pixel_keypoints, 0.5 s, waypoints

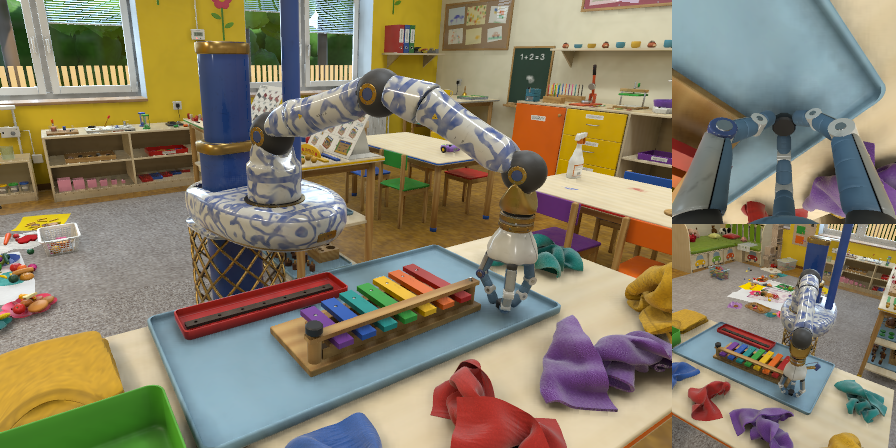R 320 147 889, -2 94 34, 69 25 -67, 23, tips 0 -20 146, 17 10 146, -17 10 146. Base. Camera 466, 1 -94 -34

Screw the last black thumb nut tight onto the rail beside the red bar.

R677500487660586480675592495t500506498i493496497m506497497 B500500500
